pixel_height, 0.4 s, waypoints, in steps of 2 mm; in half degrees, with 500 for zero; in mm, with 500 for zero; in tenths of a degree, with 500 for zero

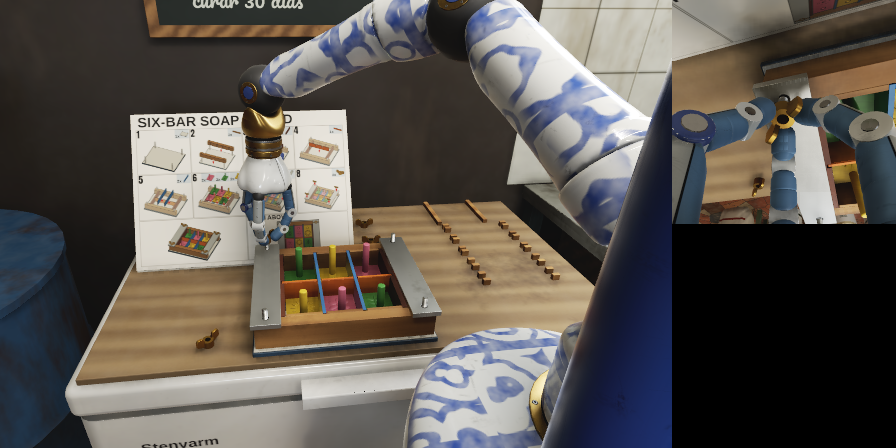R -123 383 695, -4 100 -3, 80 1 -60, 13, tips 0 -15 147, 13 8 146, -12 6 147. Base. Camera 1336, 0 46 89, 100 -1 0

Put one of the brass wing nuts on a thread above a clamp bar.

R266239471501500499487t500505498i498496498m502496498 B500501500
